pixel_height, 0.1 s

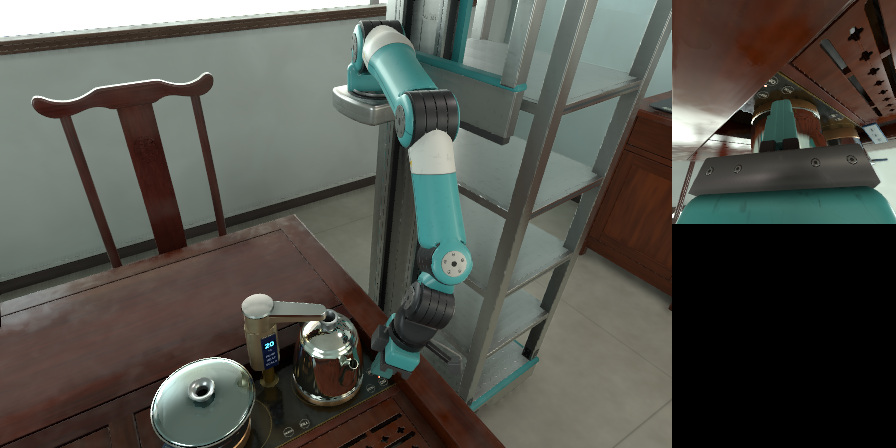R 92 691 518, -34 94 4, -13 0 -99, 0. Camera 714, 0 57 82, 100 -1 0

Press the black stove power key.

R383366031500500500501
